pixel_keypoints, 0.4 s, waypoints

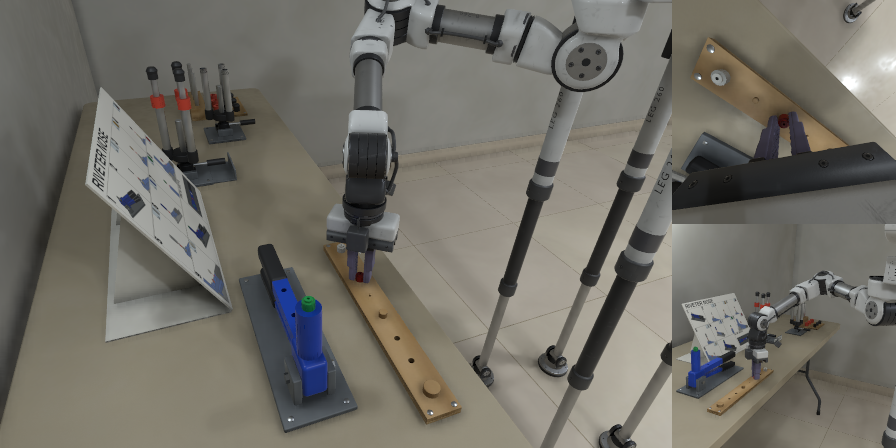R 43 86 793, -2 84 54, 95 17 -24, 15. Base. Camera 1293, 2 -84 -55

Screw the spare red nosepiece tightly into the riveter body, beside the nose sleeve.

R522467461511560456527557473
